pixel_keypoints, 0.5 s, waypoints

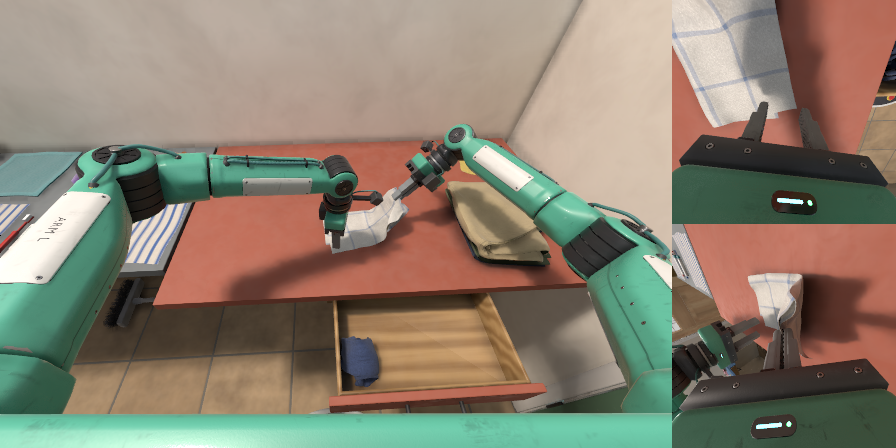R 175 -78 762, -68 61 41, 68 34 65, 2. L 5 35 736, 0 66 75, -17 74 -65, 43. Base. Head 0 48. Camera 1444, 0 -66 -75

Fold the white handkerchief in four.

R595414500559456503561459496 L500479504501536507499513500 B500500500 E500500
